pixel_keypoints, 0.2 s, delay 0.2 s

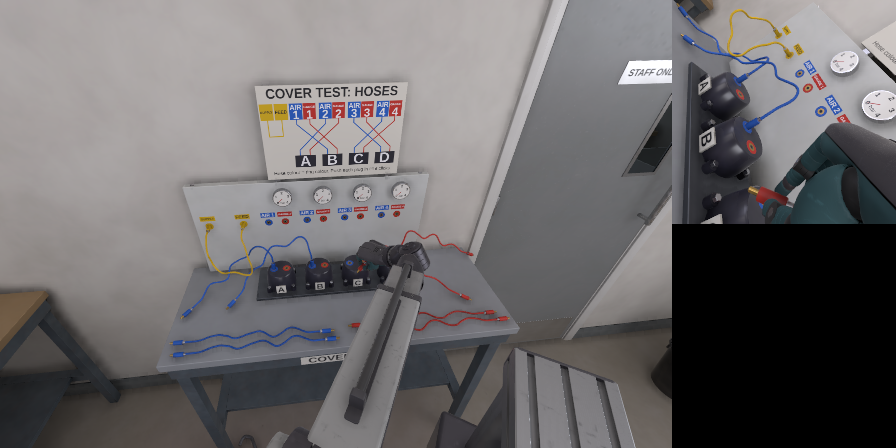R 93 138 1000, -10 49 87, -81 -54 21, 0, tips 20 41 121, 16 62 122, 6 34 81, -8 30 76, -16 28 69. Base. Head -64 35. Camera 1696, 0 -82 -58

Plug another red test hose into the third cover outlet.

R533531523530543532524540529t501527485i506467486m500500500r500499497l502501501
